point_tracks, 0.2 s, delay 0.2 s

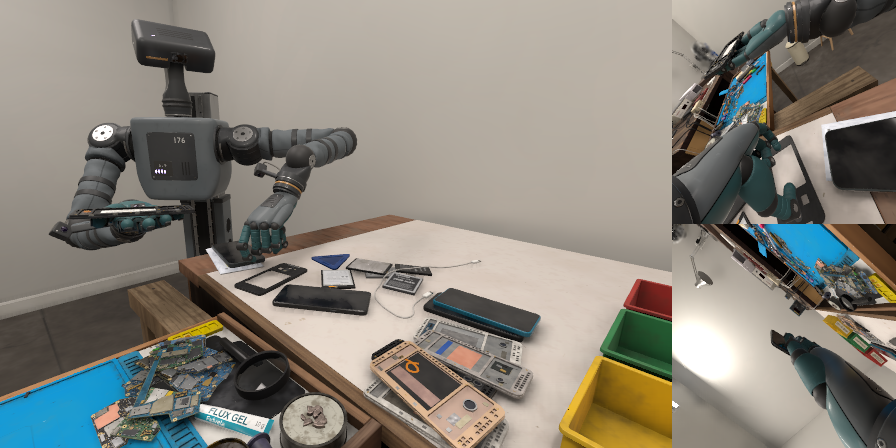R -302 -78 464, 29 -77 -57, 56 62 -55, 30, tips 55 104 74, 27 144 97, 5 153 102, -18 145 98, -40 124 84. L -145 71 668, -1 97 24, 52 -20 83, 33, tips 15 -14 109, 15 -80 110, 6 -44 74, -10 -40 66, -22 -39 60. Camera 269, 1 -97 -24
0: (127.5, 232.0, 0.533)
1: (118.0, 159.1, 0.478)
2: (124.9, 177.6, 0.450)
3: (0.055, 0.104, 0.074)
4: (0.027, 0.144, 0.097)
5: (0.005, 0.153, 0.102)
6: (-0.018, 0.145, 0.098)
7: (-0.040, 0.124, 0.084)
10: (261.2, 199.6, 0.639)
11: (272.7, 254.2, 0.689)
12: (254.5, 261.7, 0.646)
13: (0.015, -0.014, 0.109)
14: (0.015, -0.080, 0.110)
15: (0.006, -0.044, 0.074)
16: (-0.010, -0.040, 0.066)
17: (-0.022, -0.039, 0.060)

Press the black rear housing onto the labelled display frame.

0: (127.6, 231.8, 0.533)
1: (118.0, 158.8, 0.478)
2: (125.0, 177.3, 0.450)
4: (0.027, 0.143, 0.097)
6: (-0.018, 0.145, 0.097)
10: (274.8, 203.6, 0.658)
11: (285.0, 256.5, 0.708)
12: (268.1, 263.8, 0.665)
15: (0.006, -0.044, 0.075)
17: (-0.021, -0.039, 0.060)
